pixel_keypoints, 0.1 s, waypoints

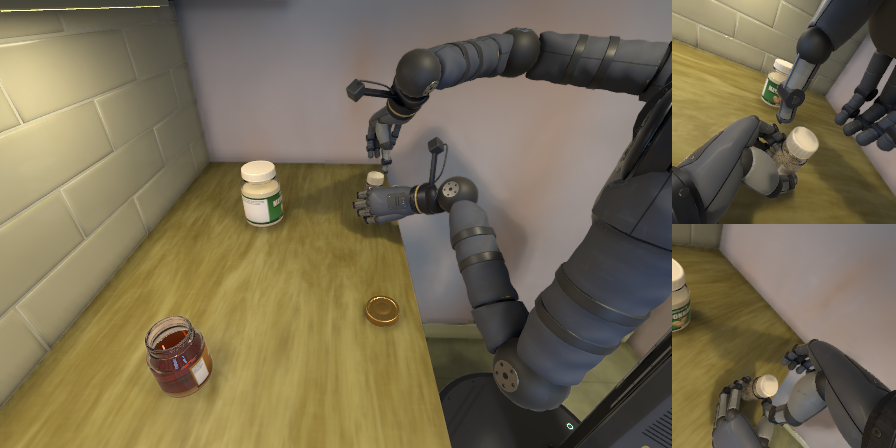R 96 -145 721, -1 82 57, -22 -56 80, 66, tips 15 6 124, 21 87 126, 4 87 125, -13 87 122, -27 87 110. L 86 -63 778, -22 -5 97, 97 -14 21, 37, tips 12 -19 124, 22 -70 125, 4 -72 126, -13 -69 122, -28 -67 109. Camera 450, 1 -82 -57

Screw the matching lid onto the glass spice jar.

R554321493560415499537395489t500500500i500501500m500500500r500500500l500503499 L525458442518459449500463452t501487498i500507499m500504499r500502500l500499500
